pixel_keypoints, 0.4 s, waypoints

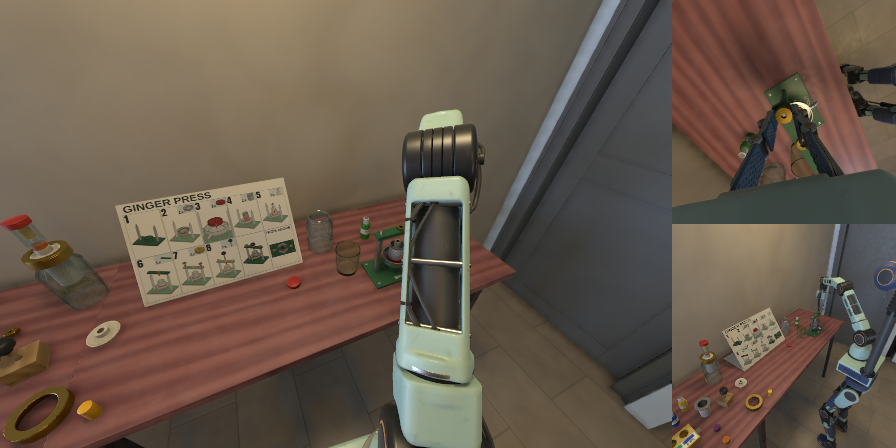R 274 -22 783, 0 80 60, 11 59 -80, 26. Base. Camera 1574, 0 -80 -60

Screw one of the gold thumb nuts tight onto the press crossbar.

R591438500581484495585493505 B500500500
